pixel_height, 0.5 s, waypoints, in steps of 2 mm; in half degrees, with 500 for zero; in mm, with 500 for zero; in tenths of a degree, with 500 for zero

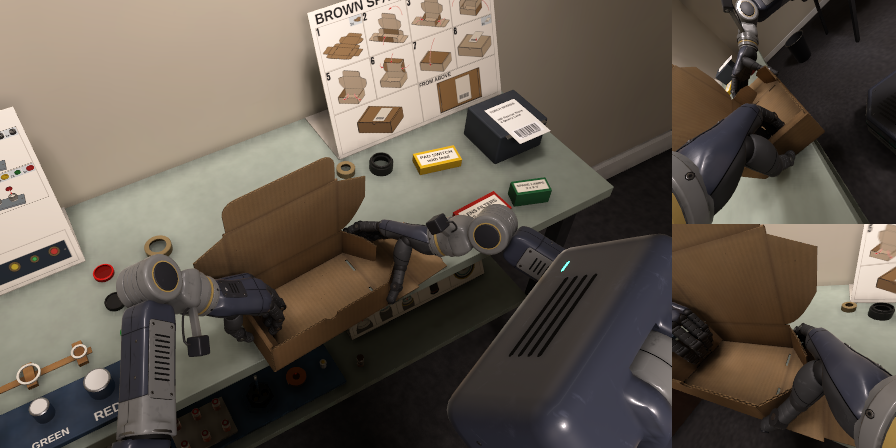R 32 930 692, -64 68 -36, -54 -5 84, 96, tips 13 -25 115, 20 123 112, 4 117 119, -12 116 116, -28 112 96. L -145 928 568, 7 100 3, -90 8 -43, 23, tips 15 -31 123, 21 -69 124, 4 -69 124, -12 -71 121, -27 -71 109. Base. Camera 1758, -2 76 65, 100 2 0

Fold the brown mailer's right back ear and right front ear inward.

R363270413500500500500t503500500i500496502m500497501r500501499l500500500 L254333414500500500477t501483495i499510498m500504499r500504500l500504500 B500500500
